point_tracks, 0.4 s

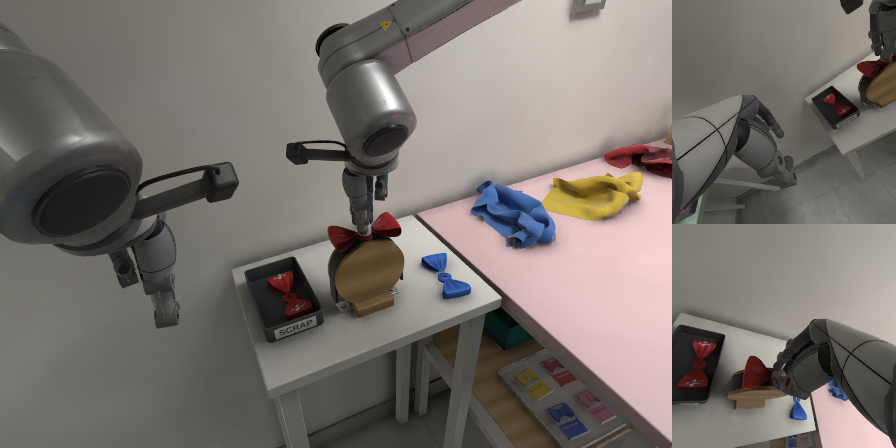R 41 -7 631, 7 83 56, 5 -56 82, 8, tips 16 36 134, 25 58 135, 7 62 136, -11 44 64. L -170 74 420, 7 82 56, 41 49 -77, 19, tips 16 -26 122, 17 -75 123, 7 -47 80, -11 -43 71. Base. Camera 520, -7 -83 -56
0: (358.6, 146.1, 0.563)
1: (361.4, 223.7, 0.619)
2: (361.4, 213.5, 0.642)
3: (0.016, 0.036, 0.134)
4: (0.025, 0.058, 0.135)
5: (0.007, 0.062, 0.136)
6: (-0.011, 0.044, 0.064)
10: (127.6, 194.6, 0.353)
11: (171.6, 307.7, 0.405)
12: (167.7, 283.9, 0.435)
13: (0.016, -0.026, 0.122)
14: (0.017, -0.075, 0.123)
15: (0.007, -0.047, 0.080)
16: (-0.011, -0.043, 0.071)
base: (0.000, 0.000, 0.000)

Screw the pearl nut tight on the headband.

0: (358.8, 147.6, 0.564)
1: (357.3, 222.1, 0.627)
2: (367.4, 217.1, 0.636)
3: (0.017, 0.050, 0.129)
4: (0.024, 0.053, 0.133)
5: (0.006, 0.051, 0.131)
6: (-0.011, 0.045, 0.061)
10: (129.0, 193.9, 0.353)
11: (172.7, 306.9, 0.406)
12: (168.8, 283.3, 0.436)
16: (-0.011, -0.044, 0.071)
base: (0.000, 0.000, 0.001)
